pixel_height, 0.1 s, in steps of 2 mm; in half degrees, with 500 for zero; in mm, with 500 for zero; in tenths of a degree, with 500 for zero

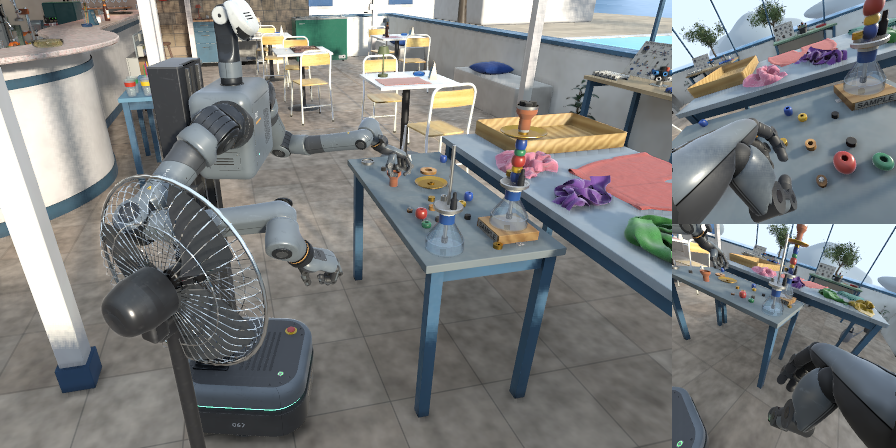R -55 664 1003, -13 94 33, 94 1 35, 33, tips 17 22 124, 26 71 125, 6 71 125, -13 40 67. L 239 662 1702, 13 95 -29, -89 -2 -46, 8, tips 17 -29 108, 25 -63 109, 6 -44 75, -13 -40 67. Base. Camera 1492, -1 45 89, 100 1 0

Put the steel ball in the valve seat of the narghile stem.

R317278414t500501500i500500500m500500500r500500500 L403186395515498507497t500499500i500500499m500500499r500499500
